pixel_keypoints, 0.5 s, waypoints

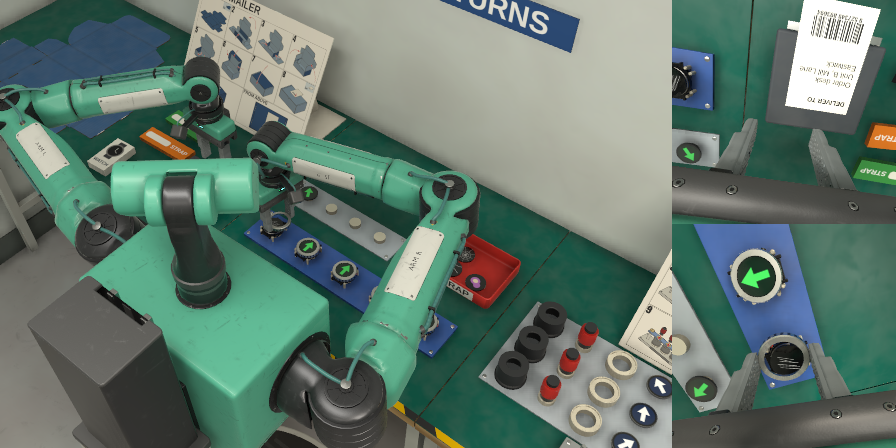R -121 -12 1567, 2 67 75, -74 51 -44, 49. L -260 -143 1605, 1 66 75, -76 -48 44, 53. Base. Camera 1226, -2 -67 -74

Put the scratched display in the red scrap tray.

R490451420503505423479525427 L420394476413445478438468477 B500500500
